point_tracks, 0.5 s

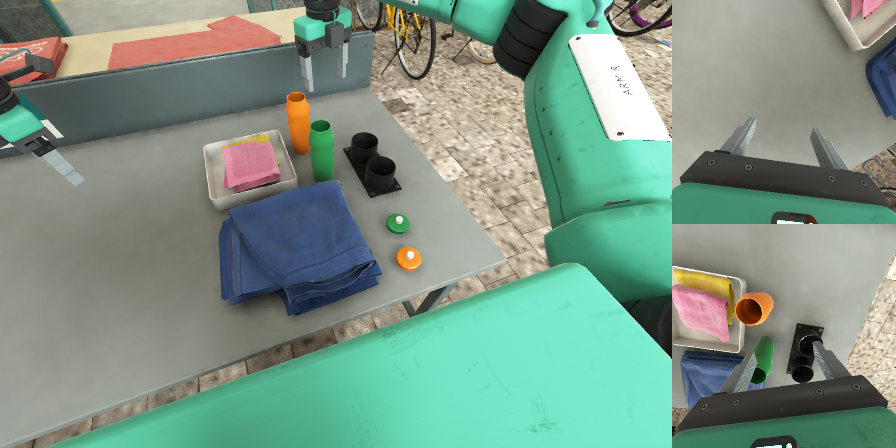R -23 -331 631, 1 58 82, 77 -53 36, 84. L -498 -101 507, 1 58 82, 84 44 -32, 81. Base. Camera 542, 0 -58 -82
0: (321.9, 13.6, 0.533)
1: (306.2, 84.8, 0.613)
2: (342.1, 69.1, 0.650)
10: (-5.6, 106.5, 0.409)
11: (75.7, 178.1, 0.491)
12: (46.6, 157.1, 0.523)
base: (0.000, 0.000, 0.000)

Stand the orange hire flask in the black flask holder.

0: (293.4, 23.9, 0.560)
1: (279.2, 87.8, 0.647)
2: (320.7, 77.9, 0.670)
10: (-5.5, 106.8, 0.409)
11: (75.7, 178.2, 0.491)
12: (46.7, 157.3, 0.523)
